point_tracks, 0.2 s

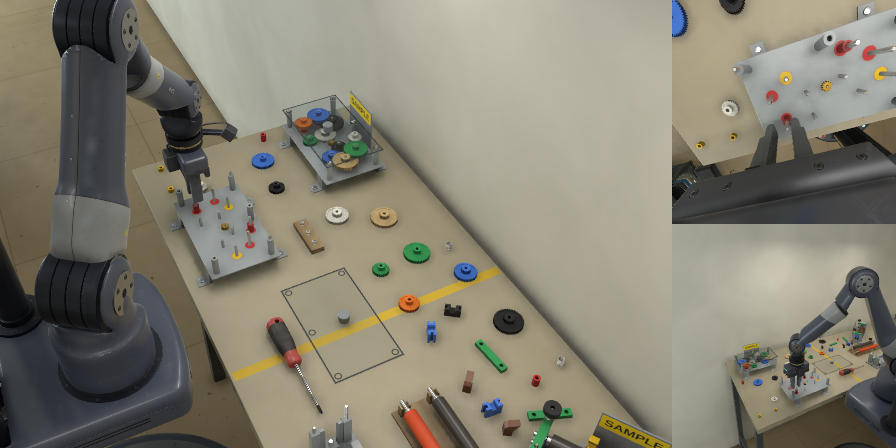R -282 -64 1509, 1 72 69, 45 62 -65, 21. Base. Camera 1907, -1 -72 -70
0: (185.2, 143.1, 1.426)
1: (190.5, 184.8, 1.522)
2: (197.2, 197.0, 1.496)
base: (0.000, 0.000, 0.000)

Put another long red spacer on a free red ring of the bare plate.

0: (191.0, 123.3, 1.432)
1: (197.2, 165.0, 1.531)
2: (204.8, 178.2, 1.500)
